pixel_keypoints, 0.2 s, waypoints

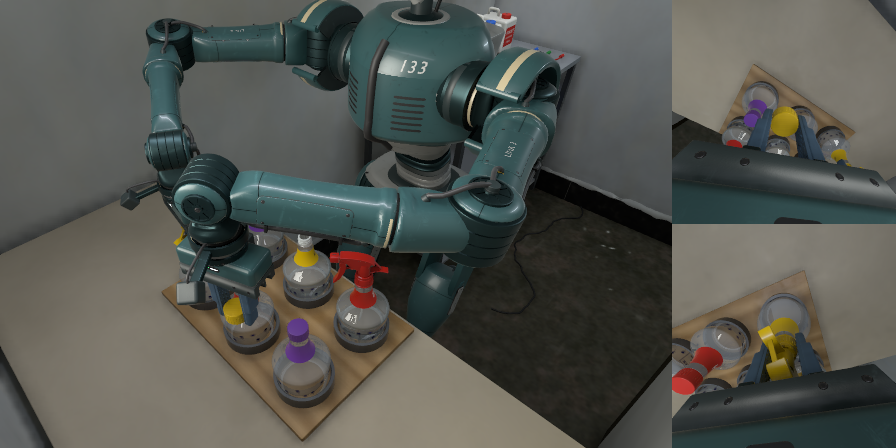R -272 36 873, 0 75 66, -60 -52 60, 32. L -137 120 626, 1 76 66, -91 -26 31, 32. Base. Camera 748, -1 -76 -65

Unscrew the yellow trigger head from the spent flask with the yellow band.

R346453500363531511359523489 L386534500395623492407629508 B500500500
